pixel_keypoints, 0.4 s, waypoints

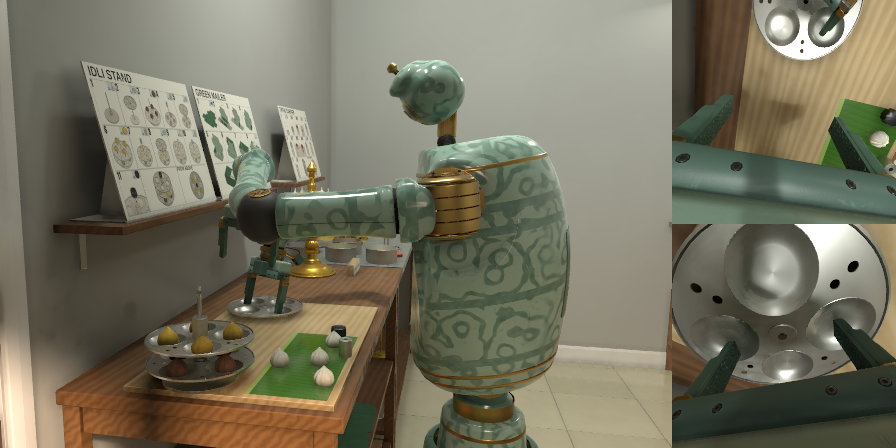R -192 211 1514, -18 98 -6, 76 10 -64, 107. L -204 75 1332, -11 94 33, 97 18 -18, 110. Base. Camera 448, 1 -99 -14

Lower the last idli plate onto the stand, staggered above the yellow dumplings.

R433552501408614493446626505 L415473500
